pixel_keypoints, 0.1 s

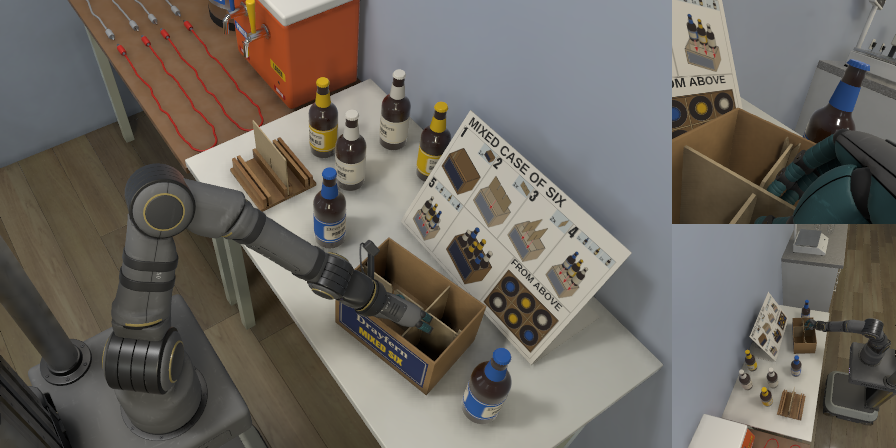R 150 169 1232, 37 25 89, 78 44 -45, 15, tips 13 25 104, 17 53 106, 4 53 106. Base. Camera 1204, 0 -61 -80

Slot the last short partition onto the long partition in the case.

R558578500568588501587603499t500500500i500500500m500500500
